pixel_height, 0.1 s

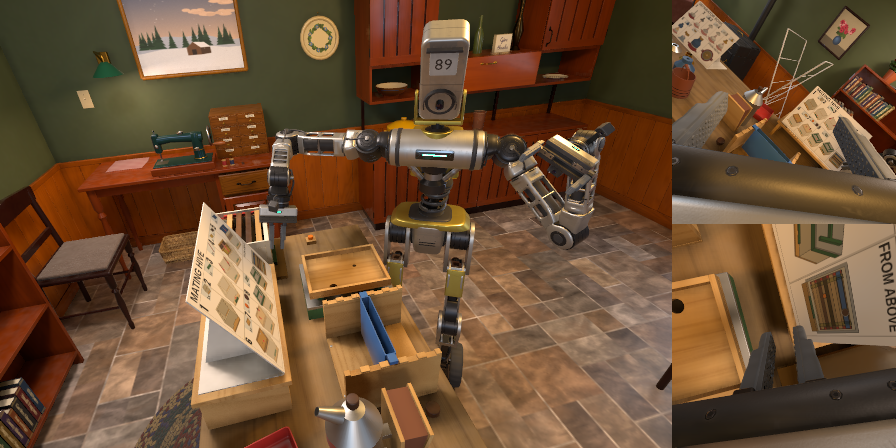R -216 614 928, -11 94 -33, -96 -18 -19, 20. L 455 338 753, -77 7 -64, -61 -39 69, 110. Base. Camera 826, -3 51 86, 100 5 0

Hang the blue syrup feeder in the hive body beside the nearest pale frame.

R288250211498500499497 L547171488 B500500500
